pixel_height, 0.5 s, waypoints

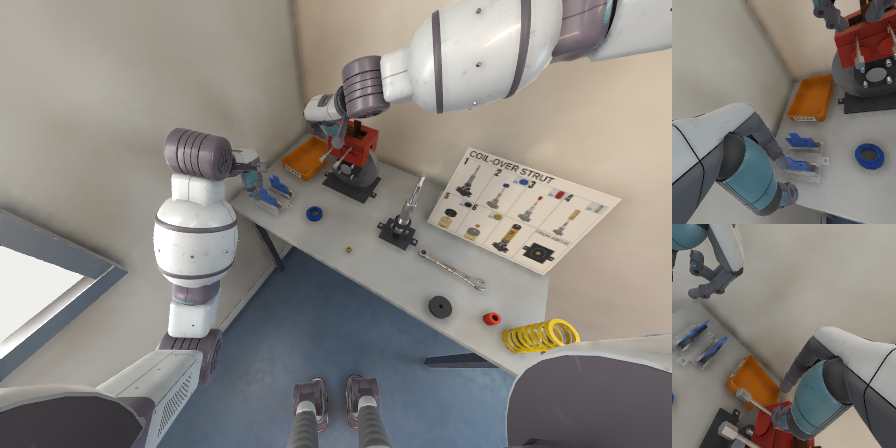R -22 411 562, 13 92 38, -81 -12 57, 10, tips 21 36 153, 23 80 155, 9 53 87. L -229 495 440, 0 100 0, 7 0 -100, 12, tips 21 -35 154, 23 -80 155, 8 -55 93. Base. Camera 718, 0 84 54, 100 0 0

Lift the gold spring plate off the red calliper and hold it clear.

R352118311488505512499t501500500i500499500m500500505 L257188221500500500500t500500500i500499500m500500500 B500500500
